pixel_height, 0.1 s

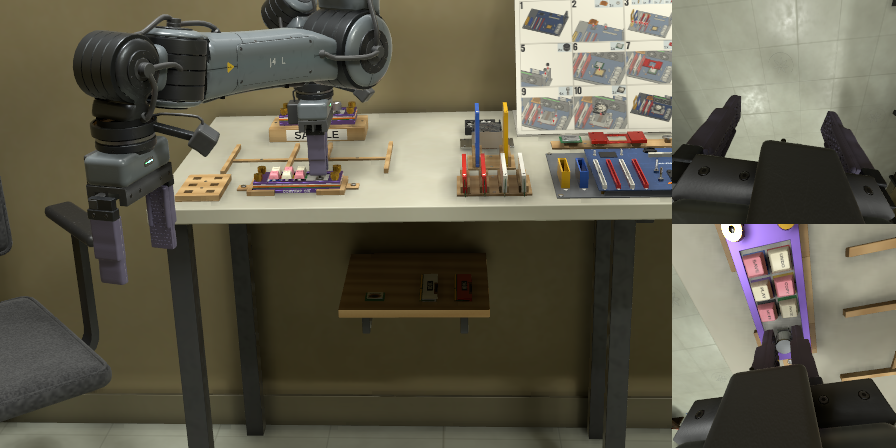R -57 576 1836, 0 100 0, 10 0 100, 18. L -236 447 1134, 0 100 0, 37 0 93, 94. Base. Camera 616, -2 35 94, 100 5 0

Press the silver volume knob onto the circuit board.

R319167037500500500493 L138253169 B500500500
